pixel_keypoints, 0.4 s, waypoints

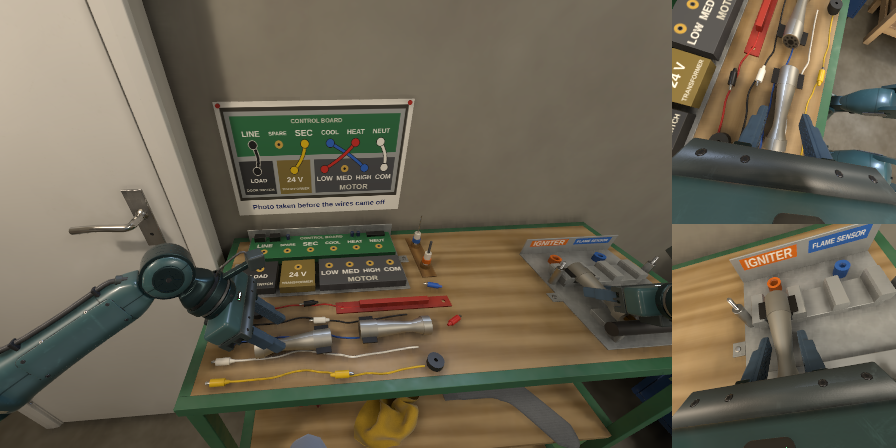R 569 145 590, -5 11 99, 100 -5 5, 37. L -103 187 481, 59 60 54, 15 58 -80, 45. Base. Head -5 36. Camera 494, 0 -81 -58

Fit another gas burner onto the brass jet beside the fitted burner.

R832611498750599499773597498 L404635565454685591454667522 B500500500 E499500
